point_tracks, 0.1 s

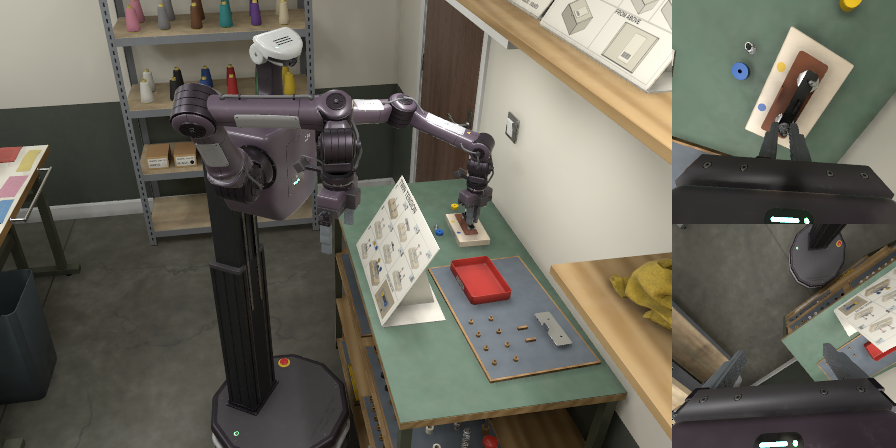R 5 20 1324, 1 84 55, 39 -51 77, 110. L 471 -14 2133, 0 84 55, 87 -27 41, 15. Base. Camera 1238, -1 -84 -55
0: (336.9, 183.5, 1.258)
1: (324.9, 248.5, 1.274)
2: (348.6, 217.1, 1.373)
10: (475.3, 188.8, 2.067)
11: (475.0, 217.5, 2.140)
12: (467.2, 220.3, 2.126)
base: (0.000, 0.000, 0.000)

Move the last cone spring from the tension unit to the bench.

0: (336.8, 183.6, 1.258)
1: (324.9, 248.5, 1.274)
2: (348.6, 217.1, 1.373)
10: (475.9, 183.8, 2.056)
11: (474.8, 213.1, 2.127)
12: (468.6, 215.2, 2.116)
